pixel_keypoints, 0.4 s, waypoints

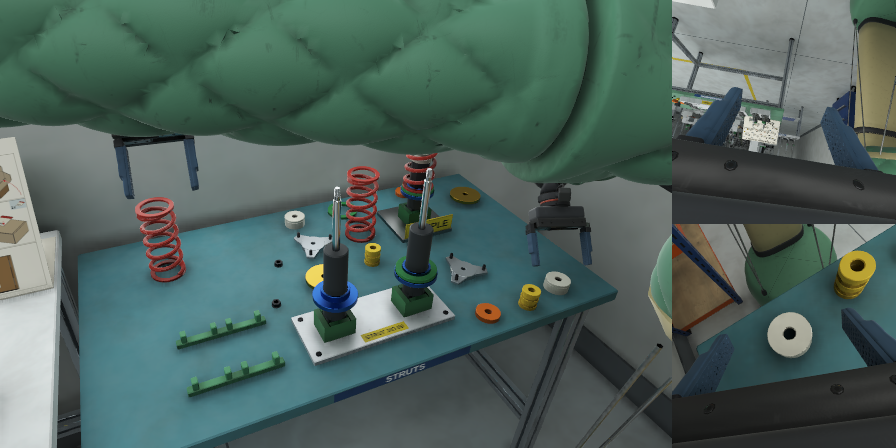R 507 82 1113, 3 98 -20, -100 2 -6, 108. L -254 -56 721, 21 96 -17, 95 -16 26, 80. Camera 744, 2 -83 -55

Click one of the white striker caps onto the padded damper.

R713506514739583514698584515 L315328500361434501290448500
